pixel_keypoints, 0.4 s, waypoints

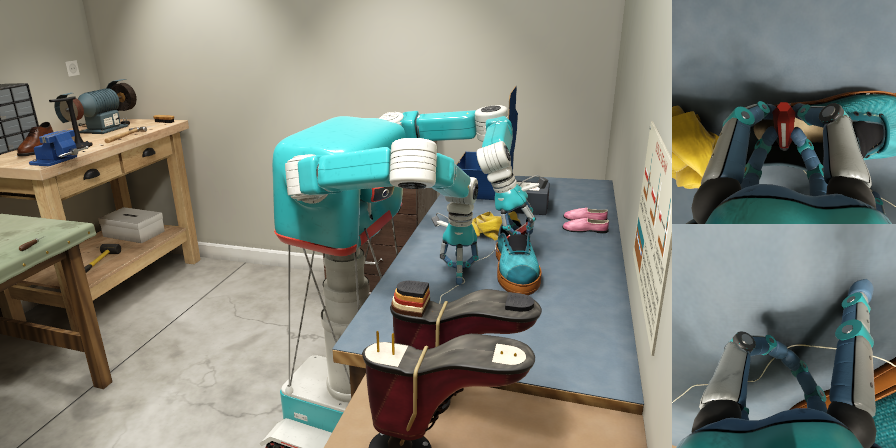R 320 115 1481, 4 93 36, 98 3 -19, 0, tips 0 -4 111, 84 0 118, 0 5 111, -82 0 119. L 492 14 1492, 44 85 30, 46 7 -89, 26, tips 0 21 123, 18 0 124, 0 -18 122, -19 0 122. Base. Camera 668, -6 -93 -36

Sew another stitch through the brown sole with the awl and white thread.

R620500501t500503498i503500497m500496497r501500500 L668448500689507505680506496t500500500i496500499m500530479r530500480 B500500500
